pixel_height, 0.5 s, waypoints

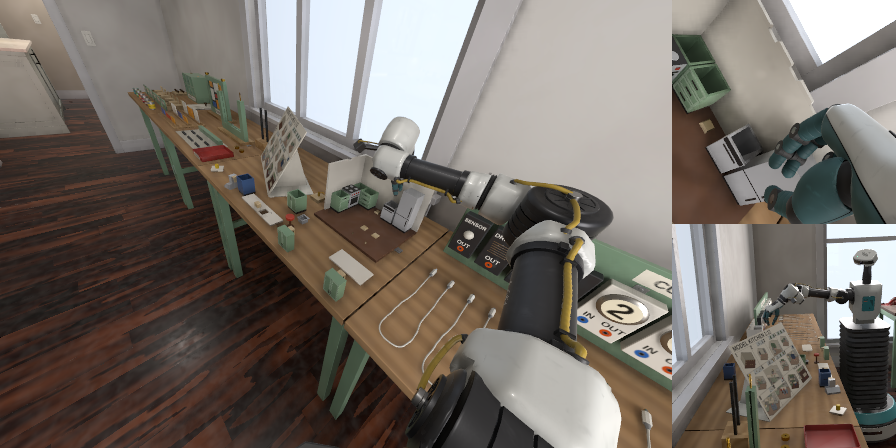R 231 318 629, 24 97 2, 35 -10 93, 14, tips 15 32 124, 24 62 126, 6 61 125, -10 41 66, -21 40 59. Base. Head -45 30. Camera 504, 7 60 79, 99 -12 0

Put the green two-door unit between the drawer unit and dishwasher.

R393188186500500499501t500500500i500500500m500500500r500500500l500500500 B585557579 E500500
